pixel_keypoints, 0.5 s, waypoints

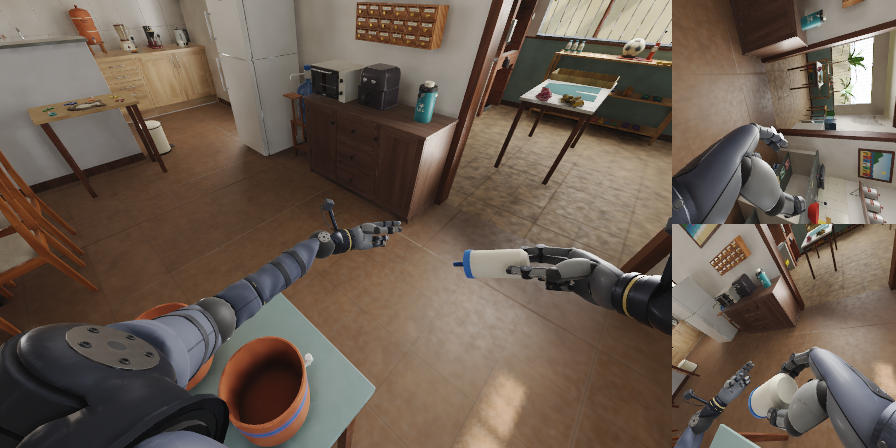R 324 71 483, -77 5 63, 60 -28 75, 44, tips 16 17 124, 24 76 125, 6 76 125, -10 43 56, -22 42 51. L 170 11 763, 97 -9 -21, -20 9 -97, 76, tips 15 -1 124, 23 -92 126, 6 -92 125, -10 -40 66, -21 -39 59. Base. Head 31 41. Camera 800, 0 -75 -66

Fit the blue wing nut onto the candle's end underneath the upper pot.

R799497482710551513708530487t504535489i498481496m500481494r500500500l501500500 L492501544535502611525508607t500500500i500500500m500500500r500500499l500500500 B500500500
